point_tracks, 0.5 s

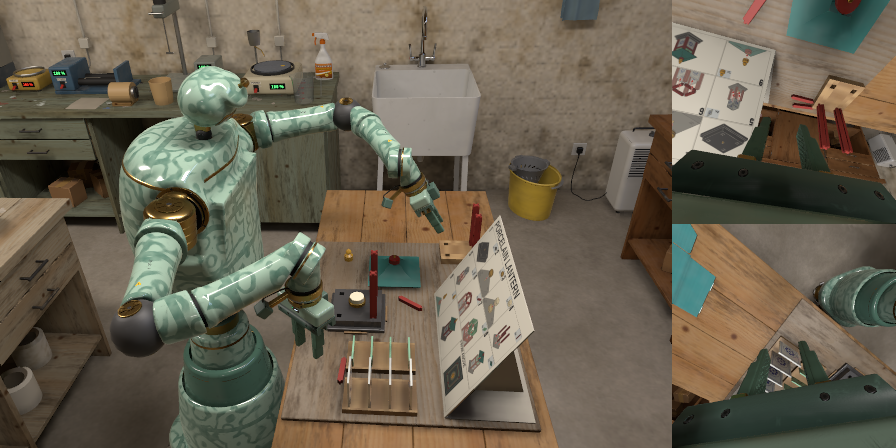R -53 237 1086, 4 85 53, -71 -35 61, 40. L 274 -1 1483, 54 74 41, 9 -53 84, 37. Base. Camera 1839, -4 -85 -53
0: (303.8, 296.5, 1.023)
1: (318.6, 351.7, 1.068)
2: (297.8, 336.7, 1.105)
10: (415.8, 188.5, 1.434)
11: (436.7, 217.0, 1.507)
12: (438.1, 228.5, 1.458)
base: (0.000, 0.000, 0.000)

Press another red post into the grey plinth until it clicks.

0: (303.8, 296.6, 1.023)
1: (318.6, 351.7, 1.068)
2: (297.8, 336.8, 1.105)
10: (442.1, 176.6, 1.512)
11: (466.2, 200.7, 1.580)
12: (468.7, 211.7, 1.529)
